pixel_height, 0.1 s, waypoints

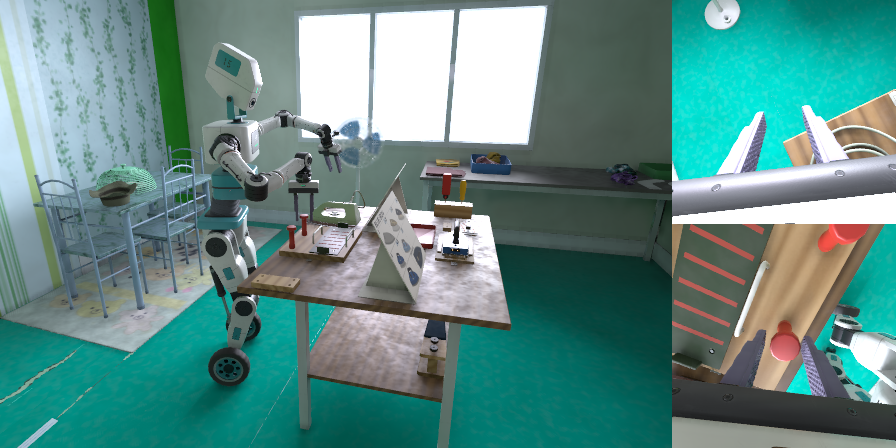R -141 570 1772, -1 100 0, -100 -1 -2, 51. L -4 483 2409, 24 90 38, 84 1 -55, 52. Base. Camera 679, 0 32 95, 100 0 0

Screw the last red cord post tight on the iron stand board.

R303217110500473500500 L334169196 B500499500
